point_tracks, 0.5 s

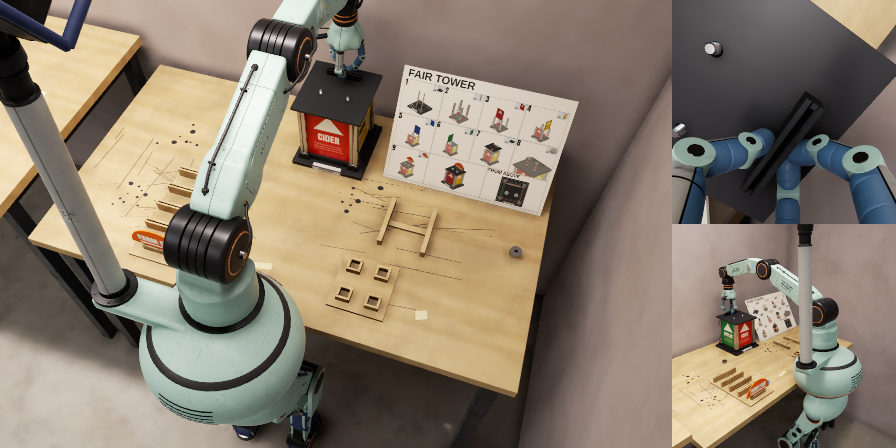R 23 -391 1519, 1 61 79, 30 -76 58, 7, tips 0 -16 145, 4 8 141, -6 8 142. Base. Camera 1252, -2 -57 -82
0: (344.0, 30.0, 1.424)
1: (342.4, 73.9, 1.511)
2: (345.5, 67.5, 1.527)
3: (0.000, -0.016, 0.145)
4: (0.004, 0.008, 0.141)
5: (-0.006, 0.008, 0.142)
base: (0.000, 0.000, 0.000)

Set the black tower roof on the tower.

0: (343.7, 31.4, 1.428)
1: (340.9, 77.4, 1.509)
2: (346.2, 66.6, 1.536)
3: (0.000, 0.014, 0.124)
4: (-0.021, -0.012, 0.114)
5: (0.021, -0.012, 0.115)
